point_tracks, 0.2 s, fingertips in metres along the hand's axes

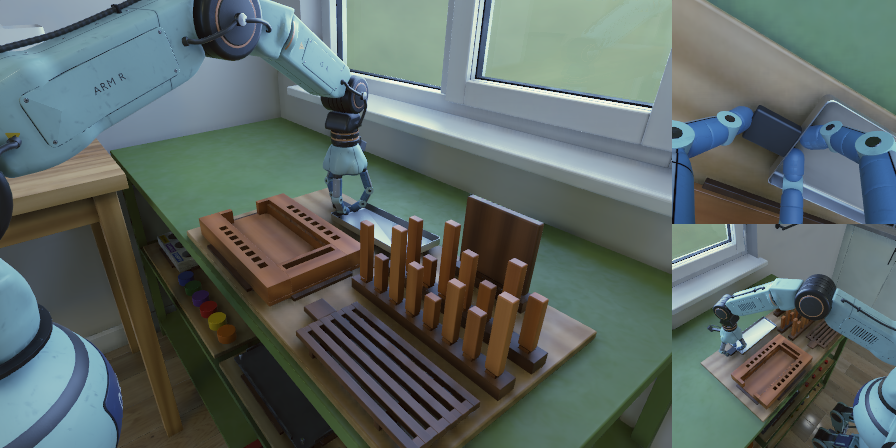R 21 -39 995, 2 88 48, 57 38 -72, 35, tips 0 -36 146, 12 17 141, -11 17 141. Base. Camera 466, -2 -88 -47
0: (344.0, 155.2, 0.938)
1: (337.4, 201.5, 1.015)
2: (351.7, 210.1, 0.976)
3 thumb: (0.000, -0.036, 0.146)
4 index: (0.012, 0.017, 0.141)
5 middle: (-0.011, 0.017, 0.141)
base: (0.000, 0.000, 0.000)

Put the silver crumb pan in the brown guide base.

0: (343.9, 155.3, 0.939)
1: (339.3, 202.8, 1.010)
2: (349.5, 208.9, 0.981)
3 thumb: (0.000, -0.011, 0.137)
4 index: (0.004, 0.001, 0.134)
5 middle: (-0.003, 0.001, 0.134)
